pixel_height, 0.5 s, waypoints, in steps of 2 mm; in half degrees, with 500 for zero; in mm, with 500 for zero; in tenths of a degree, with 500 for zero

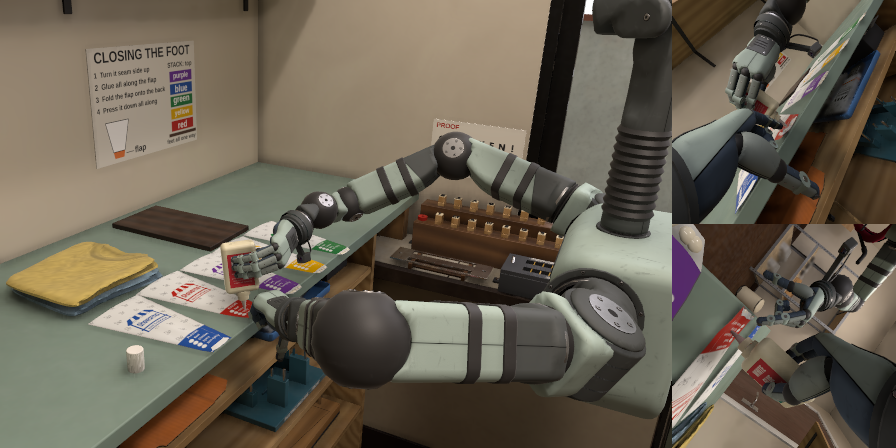R -144 451 973, -92 28 -28, 29 -1 -96, 23, tips 13 18 105, 17 54 105, 3 53 105, -11 52 102. L -89 533 910, -29 86 41, 48 51 -72, 60, tips 12 10 103, 13 -88 104, 5 -37 63, -9 -34 55. Base. Camera 1331, 2 35 94, 100 -4 0

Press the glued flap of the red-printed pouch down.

R238268439500500500485t502515497i500492498m500496499r500498499 L261336392500500500501t500499500i500499500m500500500r500500500 B500500500
